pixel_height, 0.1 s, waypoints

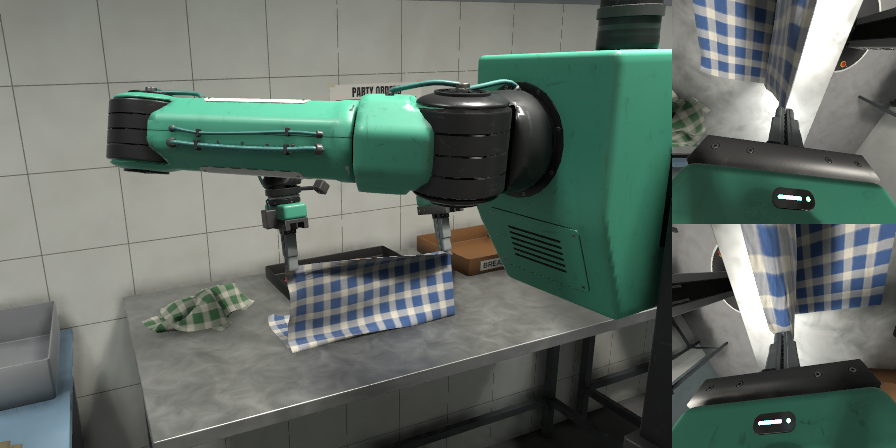R 234 395 1214, 12 97 -22, -43 25 87, 2. L -97 374 1053, 8 98 -15, 44 -17 -88, 2. Base. Camera 567, -1 27 96, 100 3 0

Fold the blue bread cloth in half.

R447247169495500497502 L292265194496500497502 B500500500
